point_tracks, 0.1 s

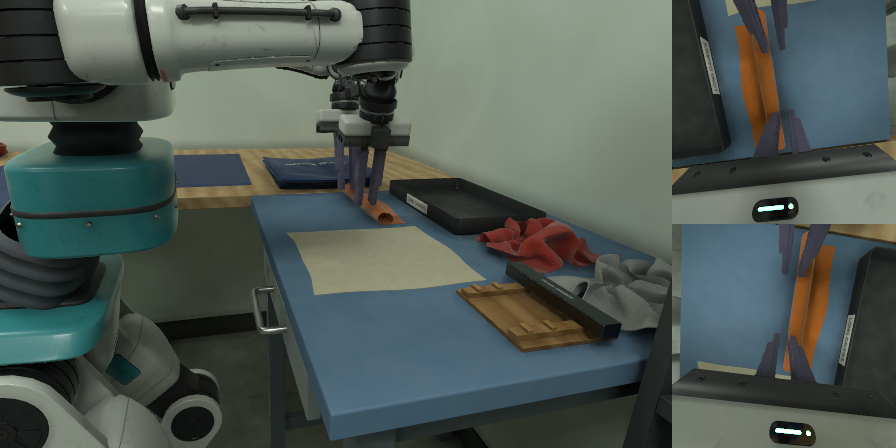R 60 -53 898, -8 86 49, 97 -5 25, 18. L 26 -92 1017, 3 99 12, -97 6 -25, 17. Base. Camera 1087, 3 -95 -31
0: (371.9, 140.5, 0.839)
1: (355.6, 197.2, 0.893)
2: (373.3, 196.5, 0.903)
10: (344.9, 130.0, 1.003)
11: (338.6, 183.2, 1.012)
12: (354.0, 182.7, 1.021)
base: (0.000, 0.000, 0.000)

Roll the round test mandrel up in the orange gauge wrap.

0: (375.9, 140.9, 0.841)
1: (359.2, 197.5, 0.896)
2: (376.9, 196.9, 0.905)
10: (348.2, 130.4, 1.005)
11: (341.8, 183.5, 1.014)
12: (357.1, 183.0, 1.024)
